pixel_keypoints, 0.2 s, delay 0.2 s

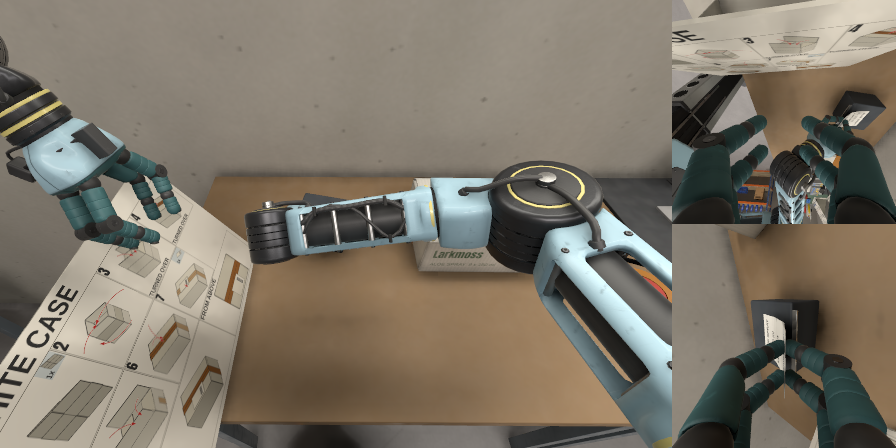R -49 3 619, 16 -5 99, -16 98 8, 0, tips 18 -4 130, 19 6 130, -19 5 130, -19 -5 130. L -238 -3 388, 39 68 62, 11 -70 70, 35, tips 18 26 131, 19 -26 131, -19 -26 131, -19 26 131. Base. Head 0 49. Camera 589, 0 -66 -75

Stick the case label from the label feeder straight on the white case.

R447485347469477378467492378t500520488i500472480m500472480r500527481 L251405484335497510321546498t500500500i500500500m500500500r500500500 B500500500 E500500
